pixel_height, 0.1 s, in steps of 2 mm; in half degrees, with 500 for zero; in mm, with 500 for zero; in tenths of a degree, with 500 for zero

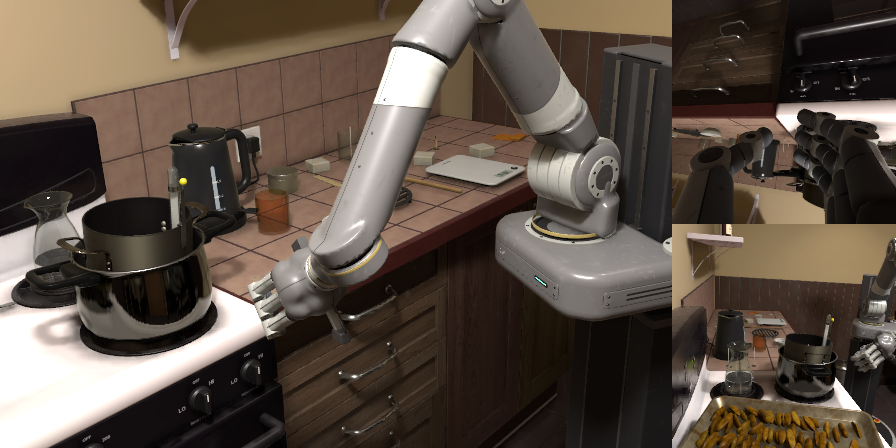R -104 582 1119, -37 64 67, -86 4 -51, 29, tips 0 -28 176, 30 26 178, 0 25 178, -30 25 178. Base. Camera 1575, -2 37 93, 100 5 0

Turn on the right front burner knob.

R288331473512491511501t500500500i500500499m500500500r500500499
